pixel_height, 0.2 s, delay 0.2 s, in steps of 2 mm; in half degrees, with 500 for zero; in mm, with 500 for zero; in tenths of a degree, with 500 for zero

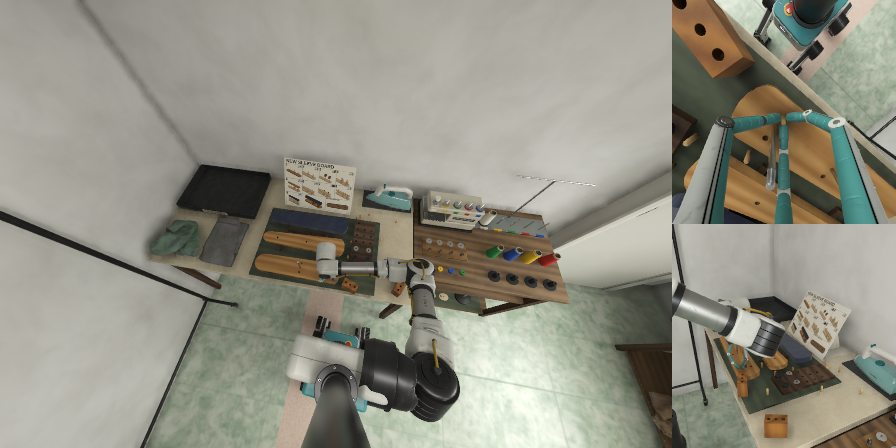R -55 1148 343, -4 100 -3, -100 -4 0, 9, tips 0 -12 199, 10 5 199, -9 5 199. Base. Camera 1993, 0 87 49, 100 0 0

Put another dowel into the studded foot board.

R325273440500500500515t500493500i506504500m493504500 B500500500
